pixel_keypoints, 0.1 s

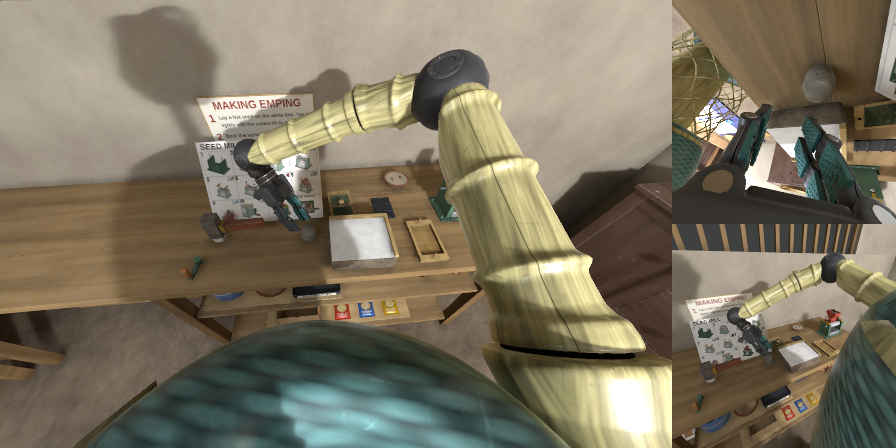R -121 -10 709, 48 76 43, 53 -65 55, 42. Camera 675, 0 -64 -77

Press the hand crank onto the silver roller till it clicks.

R429449493448505495460486496
